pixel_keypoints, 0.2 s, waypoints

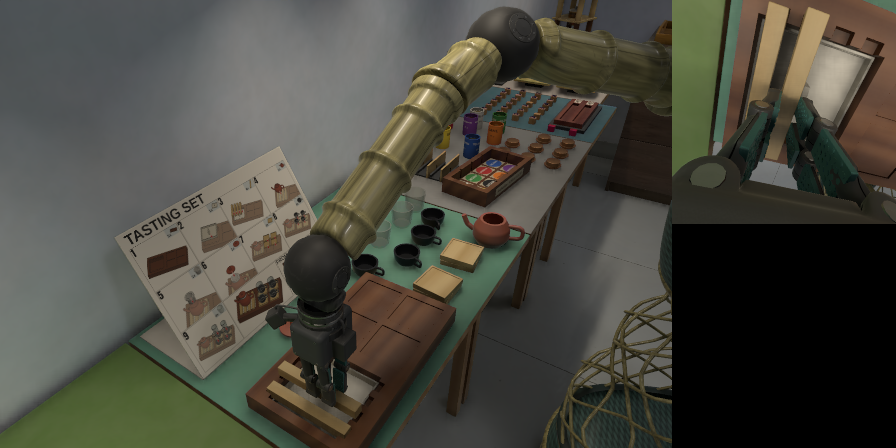R -15 248 770, 4 83 56, 58 -47 67, 18. Camera 1460, -4 -83 -56

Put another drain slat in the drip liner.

R486661510484752512497731506
